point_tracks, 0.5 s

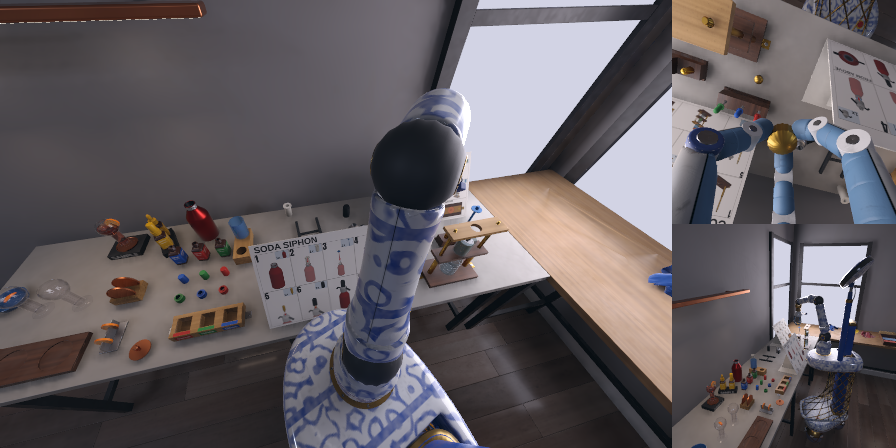R 241 -61 657, 1 69 72, -100 3 -1, 20, tips 0 -20 146, 15 8 146, -16 9 146. Base. Camera 789, 0 -66 -75
0: (429.3, 166.6, 0.570)
1: (424.0, 202.1, 0.657)
2: (410.3, 202.5, 0.657)
3: (0.000, -0.020, 0.146)
4: (0.015, 0.008, 0.146)
5: (-0.016, 0.009, 0.146)
base: (0.000, 0.000, 0.000)

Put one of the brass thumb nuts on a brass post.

0: (429.3, 166.6, 0.569)
1: (421.5, 202.2, 0.656)
2: (412.7, 202.4, 0.656)
3: (0.000, -0.012, 0.143)
4: (0.004, 0.003, 0.141)
5: (-0.005, 0.003, 0.141)
base: (0.000, -0.012, 0.008)
